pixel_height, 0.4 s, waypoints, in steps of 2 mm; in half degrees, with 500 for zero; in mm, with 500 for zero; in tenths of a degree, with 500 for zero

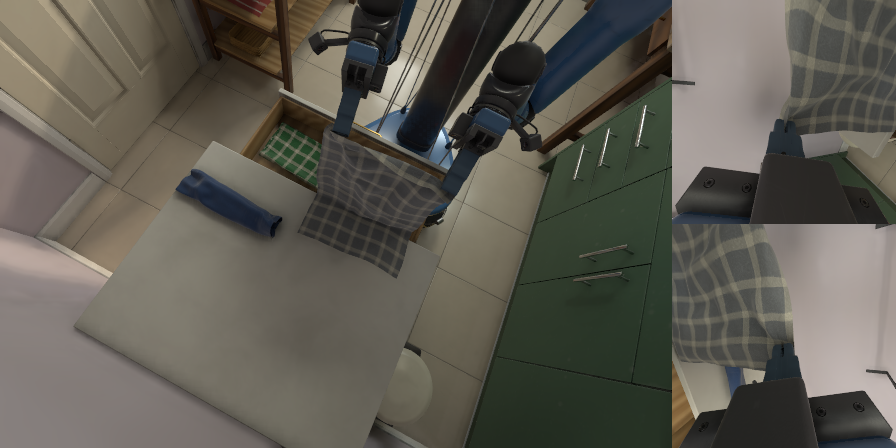R 49 455 316, -26 37 -89, -11 -93 -35, 2. L 236 465 217, -44 37 -82, 18 93 33, 2. Base. Camera 1521, 8 95 30, 100 -8 0

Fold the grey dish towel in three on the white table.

R341132524499501501498 L445189519497500502498
